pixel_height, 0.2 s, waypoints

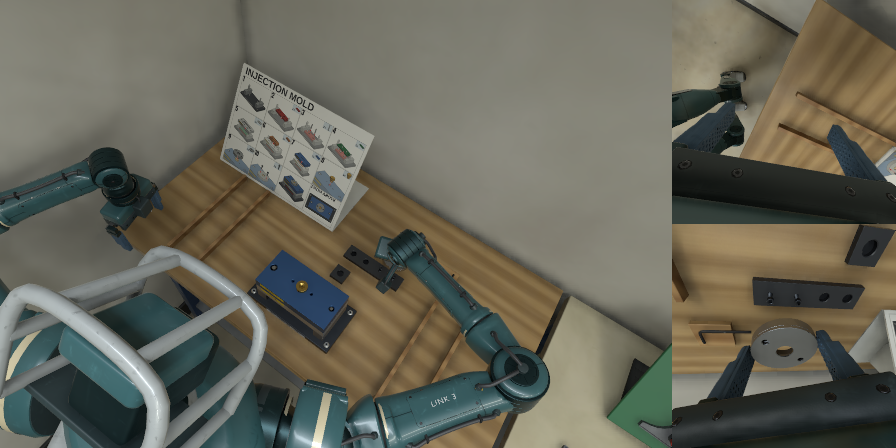R 220 934 487, 12 92 38, -96 0 29, 74. L -383 879 520, 0 100 0, 37 0 93, 110. Base. Camera 1042, 6 85 52, 100 -7 0

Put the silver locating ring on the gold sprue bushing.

R378260124499484501490 L142224164 B500500500
